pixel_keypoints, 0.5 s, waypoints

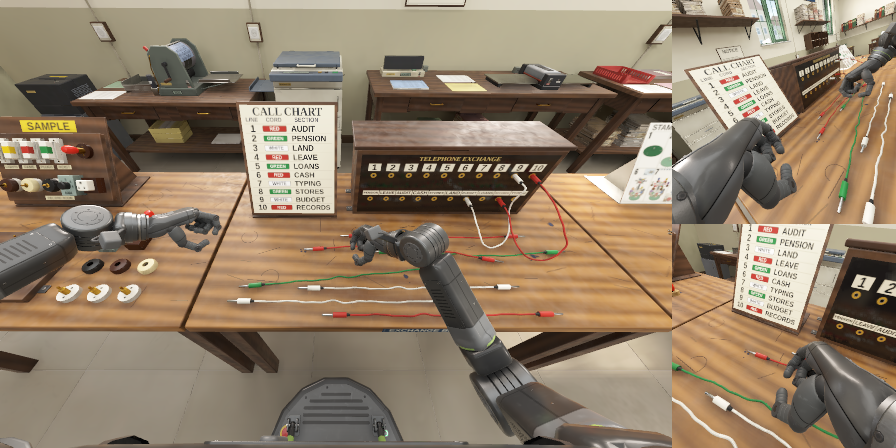R 46 84 614, -51 63 58, -14 -73 67, 7, tips 18 31 107, 18 63 108, 6 43 74, -10 40 66, -22 39 59. L -318 40 583, 52 57 63, -54 80 -28, 7, tips 18 -31 106, 18 -63 108, 7 -44 74, -10 -40 66, -22 -39 60. Base. Head 0 46. Camera 610, 0 -68 -73

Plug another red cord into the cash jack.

R543503500517552495515536504t500500500i500500500m500501500r500500499l500500500 L333480499373530497383513501t500501500i500500500m499500500r500500499l500500500 B501551500
